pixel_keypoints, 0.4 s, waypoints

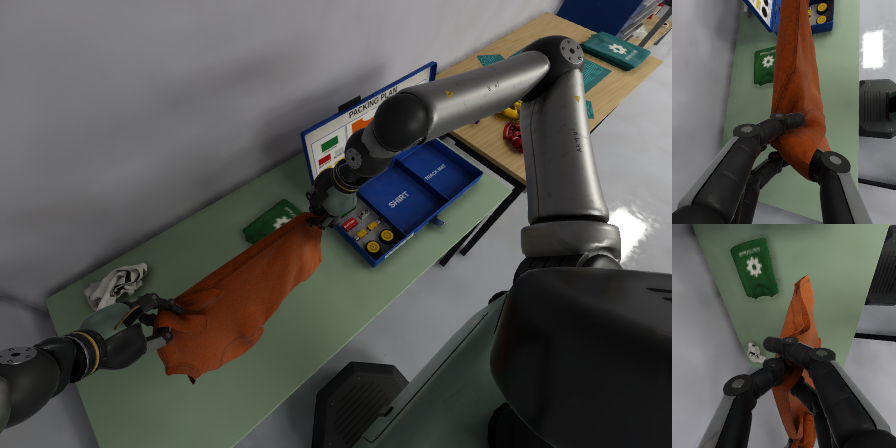R -45 -21 671, -42 40 82, 59 81 -9, 0, tips 0 2 143, 23 -12 140, 0 18 150, -23 -6 142. L -307 162 544, 14 -3 99, 61 79 -6, 0, tips 0 0 141, 23 12 140, 0 -12 151, -23 12 140. Base. Camera 1053, 3 -52 -85

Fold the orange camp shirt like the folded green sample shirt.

R481432507459468508464479507t500519487i500500500m500475489r500498499 L250649510313625509307612510t500486491i500501500m500525489r500501499 B500500500
